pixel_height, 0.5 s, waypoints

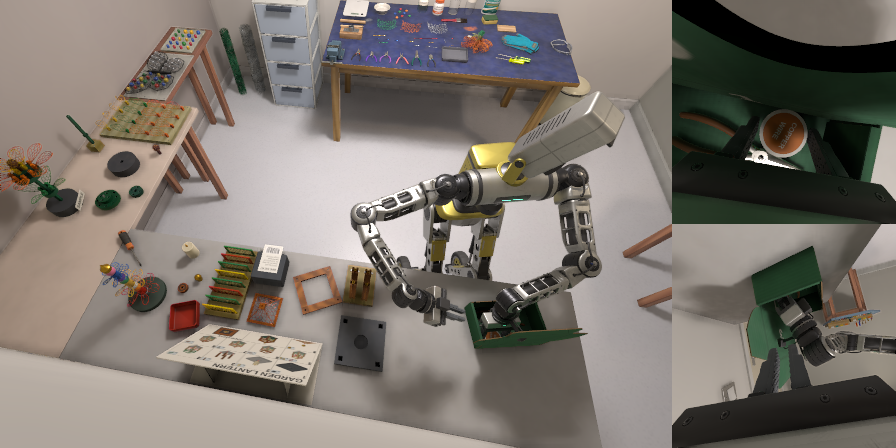R 370 1038 265, 89 42 -18, 20 0 98, 14. L 532 1215 231, 2 93 -36, -100 0 -6, 67. Base. Camera 1232, -2 86 50, 100 2 0

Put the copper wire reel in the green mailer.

R459314195 L495333054500500500500 B500500500
